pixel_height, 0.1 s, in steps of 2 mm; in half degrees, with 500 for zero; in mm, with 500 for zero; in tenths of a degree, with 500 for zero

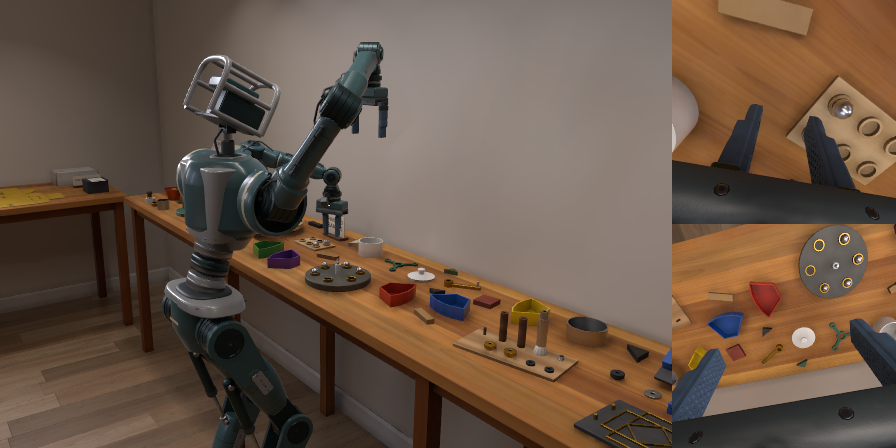R 91 181 1739, 0 100 0, -58 0 81, 110. L -13 598 2194, -1 100 -1, -85 0 53, 38. Base. Camera 1530, 0 25 97, 100 0 0

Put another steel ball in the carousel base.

R367130675 L327229465501488500500 B500500500
